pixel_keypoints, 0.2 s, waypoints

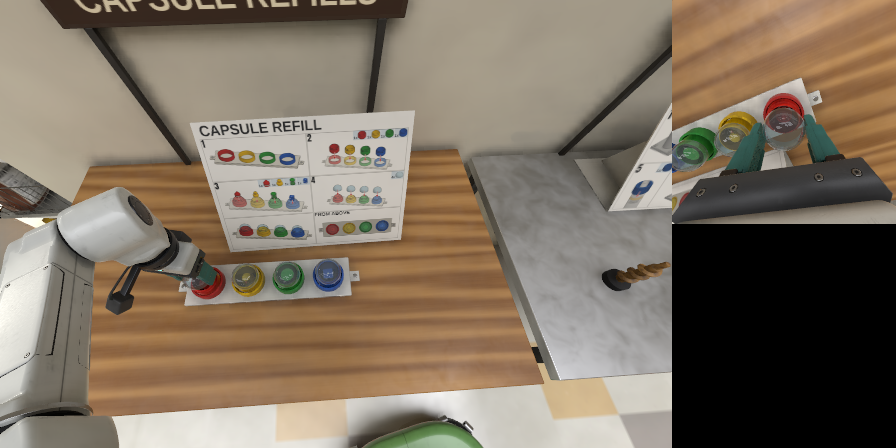R -288 104 542, 0 47 88, -99 -12 7, 55. Base. Head -15 62. Camera 608, 0 -47 -88

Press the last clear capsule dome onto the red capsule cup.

R326541501375577501345570500 B500500500 E500499
